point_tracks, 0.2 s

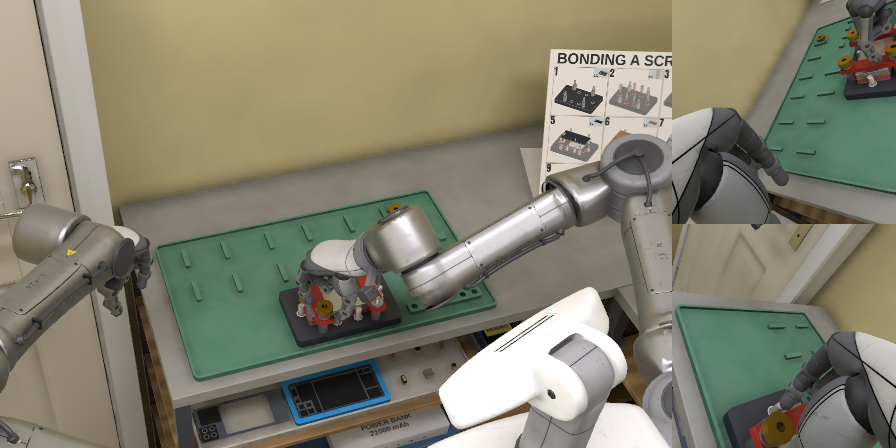R -18 127 1481, -7 71 70, -84 -42 34, 27, tips 14 21 134, 16 80 135, 7 47 77, -11 44 69. L -301 102 1388, -5 72 70, -43 61 -66, 26, tips 14 -21 134, 16 -81 136, 6 -46 80, -11 -43 71. Base. Camera 2049, 5 -72 -69
0: (328.5, 251.5, 1.397)
1: (336.3, 311.3, 1.473)
2: (311.3, 297.9, 1.489)
3: (0.014, 0.021, 0.134)
4: (0.016, 0.080, 0.135)
5: (0.007, 0.047, 0.077)
6: (-0.011, 0.044, 0.069)
10: (119.9, 234.7, 1.305)
11: (119.6, 303.7, 1.373)
12: (138.0, 282.6, 1.404)
13: (0.014, -0.021, 0.134)
14: (0.016, -0.081, 0.136)
15: (0.006, -0.046, 0.080)
16: (-0.011, -0.043, 0.071)
base: (0.000, 0.000, 0.000)

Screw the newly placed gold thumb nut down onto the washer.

0: (329.4, 252.0, 1.396)
1: (337.3, 311.8, 1.473)
2: (312.1, 298.3, 1.489)
4: (0.016, 0.081, 0.135)
5: (0.006, 0.047, 0.079)
6: (-0.011, 0.044, 0.071)
10: (120.0, 234.7, 1.305)
11: (119.8, 303.6, 1.373)
12: (137.9, 282.7, 1.404)
14: (0.016, -0.080, 0.136)
15: (0.006, -0.047, 0.080)
